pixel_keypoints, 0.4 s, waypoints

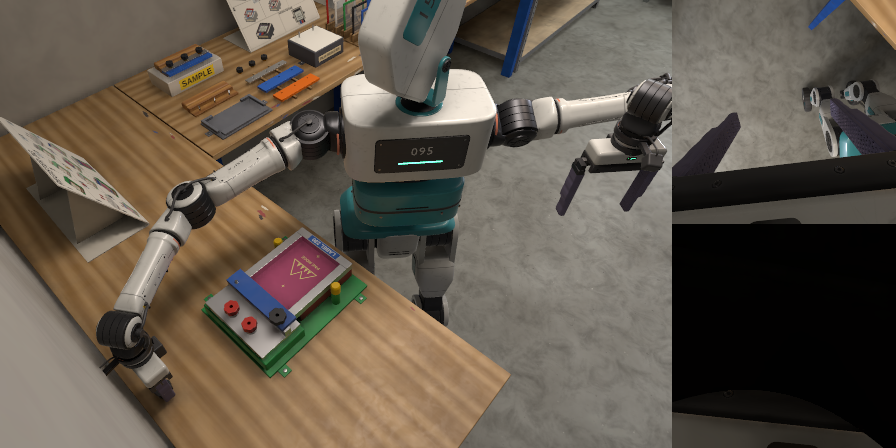R -381 359 1037, 2 66 75, -74 -50 46, 36. L 545 -38 1000, 2 66 75, -100 6 -3, 128. Base. Camera 1026, -2 -66 -75

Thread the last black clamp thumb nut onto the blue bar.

R302691465324733476319724461 L779408500 B499500500
